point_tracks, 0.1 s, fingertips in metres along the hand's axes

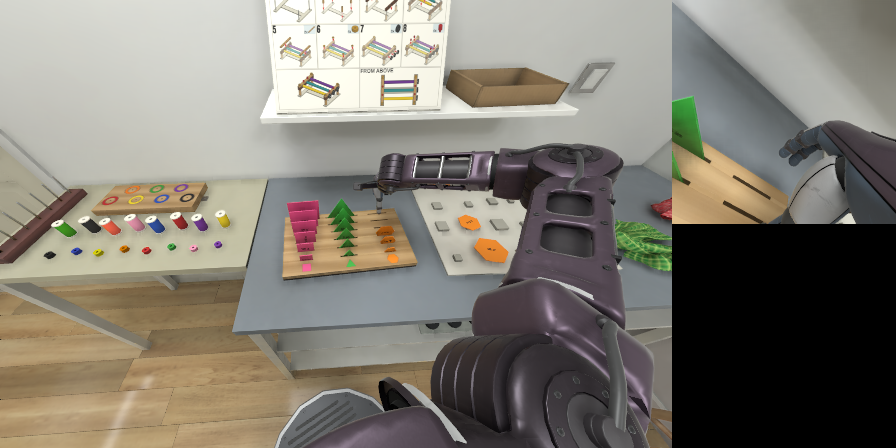R 127 -71 678, 6 65 76, 5 -76 65, 69, tips 13 -2 105, 20 80 106, 5 80 106, -8 34 55, -18 33 50. Base. Head -28 47. Camera 557, 0 -68 -73
0: (380.9, 166.2, 0.587)
1: (378.2, 210.3, 0.649)
2: (376.0, 189.9, 0.707)
3 thumb: (0.013, -0.002, 0.105)
4 index: (0.020, 0.080, 0.106)
5 middle: (0.005, 0.080, 0.106)
6 ring: (-0.008, 0.034, 0.055)
7 little: (-0.018, 0.033, 0.050)
base: (0.000, 0.000, 0.000)
head: (-0.489, 0.819)

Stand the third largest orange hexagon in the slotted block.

0: (401.9, 169.7, 0.595)
1: (395.6, 213.0, 0.656)
2: (394.7, 192.9, 0.713)
5 middle: (0.005, 0.081, 0.106)
head: (-0.491, 0.819)
